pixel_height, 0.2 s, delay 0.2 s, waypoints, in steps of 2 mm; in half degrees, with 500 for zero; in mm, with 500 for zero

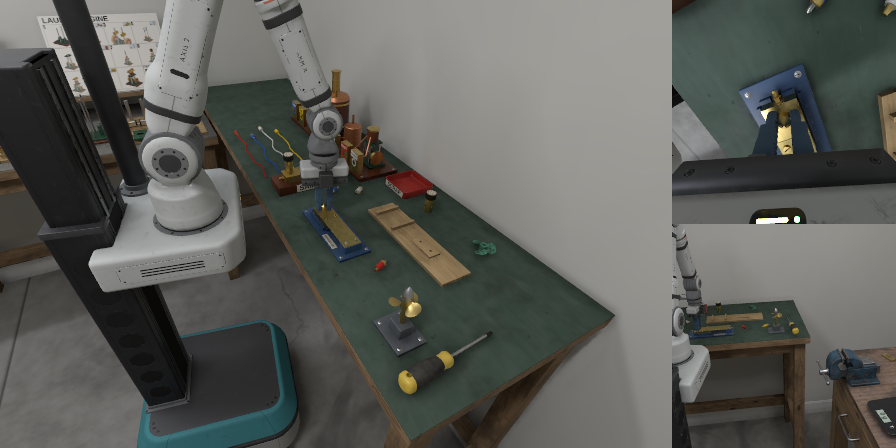R -18 506 735, 0 100 0, 99 0 17, 14. Camera 1426, 2 61 79, 100 -3 0

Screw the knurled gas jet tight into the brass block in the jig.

R323204461500515500487
